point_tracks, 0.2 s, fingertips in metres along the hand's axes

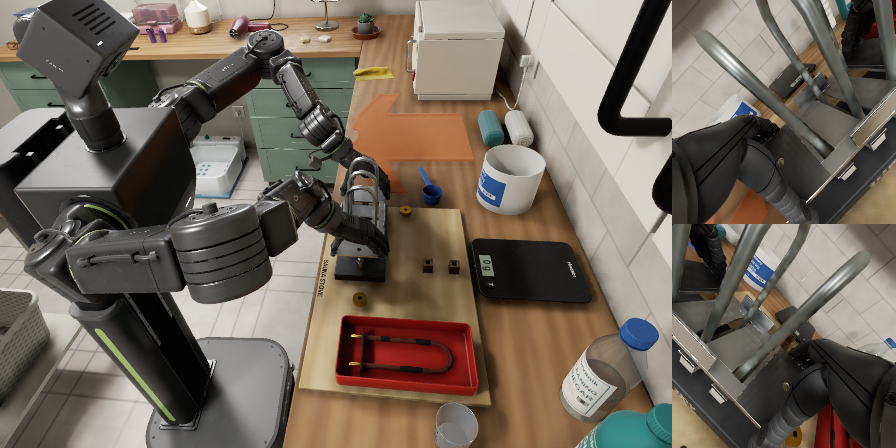R 52 57 842, 14 72 68, 99 -12 -7, 81, tips 14 -18 100, 18 93 102, 4 88 106, -10 88 103, -24 85 88. L 72 -72 978, 13 74 66, -96 -8 27, 81, tips 14 17 100, 18 -94 101, 3 -89 106, -11 -89 102, -24 -85 87. Base. Camera 1601, -6 -73 -68
0: (353.8, 207.2, 0.760)
1: (336.0, 252.6, 0.845)
2: (383.6, 247.2, 0.838)
3 thumb: (0.014, -0.018, 0.100)
4 index: (0.018, 0.093, 0.102)
5 middle: (0.004, 0.088, 0.106)
6 ring: (-0.010, 0.088, 0.103)
7 little: (-0.024, 0.085, 0.088)
10: (360.6, 151.1, 0.899)
11: (344.8, 192.3, 0.992)
12: (385.1, 194.7, 0.964)
13 thumb: (0.014, 0.017, 0.100)
14 index: (0.018, -0.094, 0.101)
15 middle: (0.003, -0.089, 0.106)
16 ring: (-0.011, -0.089, 0.102)
17 little: (-0.024, -0.085, 0.087)
base: (0.000, 0.000, 0.000)

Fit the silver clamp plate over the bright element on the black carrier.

0: (354.0, 207.8, 0.761)
1: (336.1, 253.0, 0.846)
2: (383.7, 247.7, 0.839)
3 thumb: (0.010, -0.007, 0.102)
4 index: (0.018, 0.072, 0.107)
5 middle: (0.004, 0.075, 0.107)
6 ring: (-0.009, 0.081, 0.105)
10: (360.4, 151.9, 0.900)
11: (344.8, 193.0, 0.993)
12: (385.1, 195.3, 0.965)
13 thumb: (0.011, 0.004, 0.103)
14 index: (0.017, -0.076, 0.106)
15 middle: (0.004, -0.075, 0.107)
16 ring: (-0.010, -0.081, 0.104)
17 little: (-0.024, -0.086, 0.087)
